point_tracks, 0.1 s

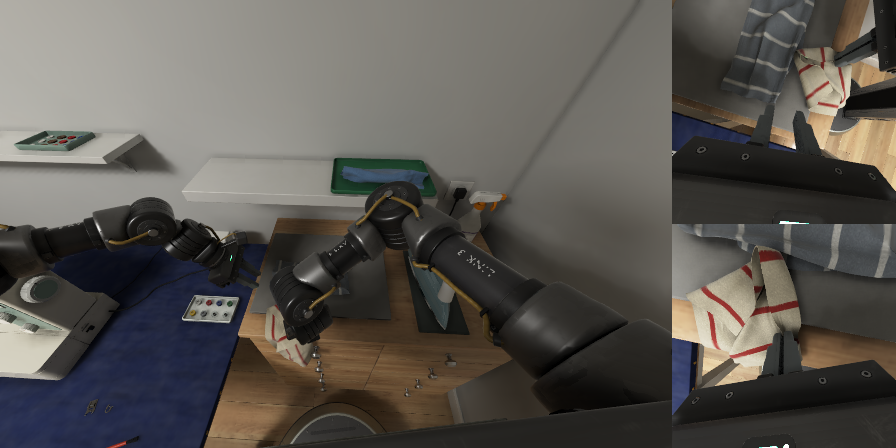R -78 282 631, -11 45 89, 94 -25 24, 3. L -233 157 641, 50 58 64, 7 71 -70, 28. Base. Head -5 45. Camera 1524, 0 -71 -71
0: (307.5, 320.3, 0.525)
1: (303.5, 324.4, 0.629)
2: (311.3, 321.5, 0.634)
10: (218.9, 257.5, 0.564)
11: (252.1, 285.4, 0.624)
12: (255.1, 270.7, 0.658)
base: (0.000, 0.000, 0.000)
head: (-0.087, 0.787)

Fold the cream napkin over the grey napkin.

0: (307.4, 320.3, 0.526)
1: (303.2, 324.6, 0.629)
2: (311.3, 321.6, 0.635)
10: (218.9, 257.3, 0.565)
11: (252.1, 285.2, 0.625)
12: (255.1, 270.5, 0.658)
